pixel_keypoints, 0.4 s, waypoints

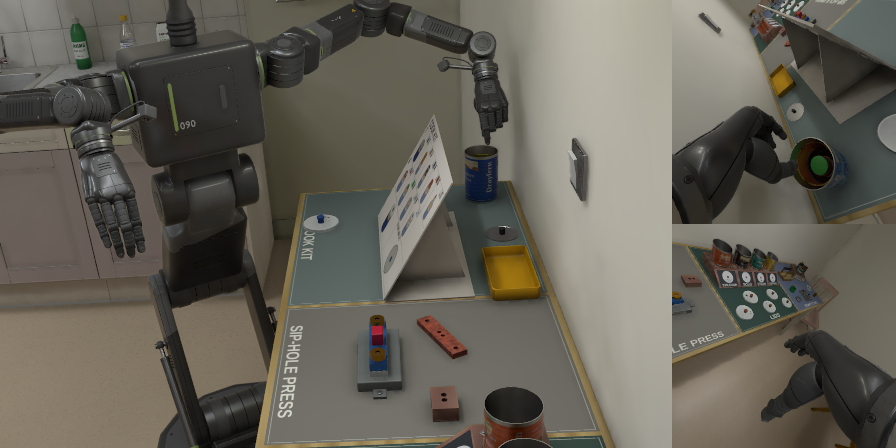R -344 16 1391, 9 90 43, 43 36 -83, 96, tips 15 -12 123, 21 106 124, 4 106 125, -13 107 122, -28 104 102. L 378 -222 2107, 13 90 42, 2 -43 90, 22, tips 15 -21 124, 15 -73 126, 6 -43 74, -10 -40 66, -21 -39 59. Base. Camera 925, -8 -90 -43

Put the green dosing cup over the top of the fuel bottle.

R279413500 L649299496648362499651372495t500500500i500501500m500500500r500500499l500500500 B500500500
